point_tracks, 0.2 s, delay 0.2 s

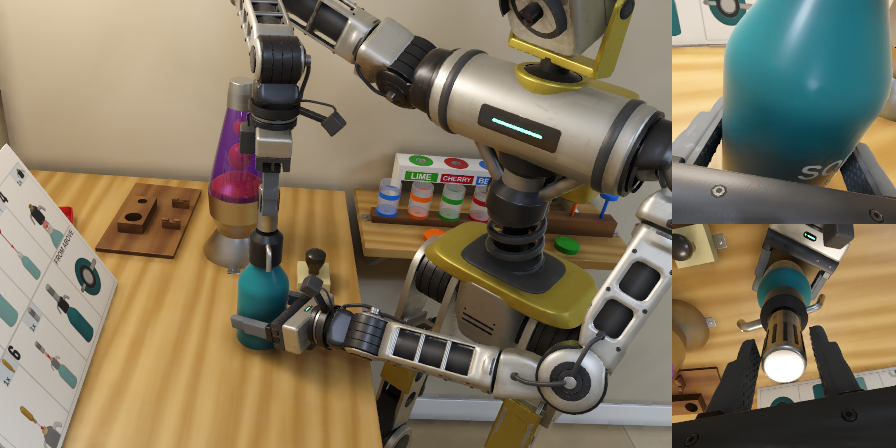R -99 -38 938, -11 85 52, 11 53 -84, 43. L -132 138 1052, -86 -14 49, 50 -40 76, 81. Base. Camera 728, 11 -85 -52
0: (272.6, 121.7, 0.875)
1: (267.3, 187.2, 0.964)
2: (268.2, 208.4, 0.911)
10: (316.3, 322.5, 0.993)
11: (272.8, 292.0, 1.091)
12: (235.8, 322.8, 1.013)
base: (0.000, 0.000, 0.000)

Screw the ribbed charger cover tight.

0: (272.6, 121.3, 0.875)
1: (262.3, 191.0, 0.952)
2: (273.3, 203.7, 0.923)
10: (316.3, 322.5, 0.993)
11: (270.8, 293.6, 1.086)
12: (238.0, 320.9, 1.017)
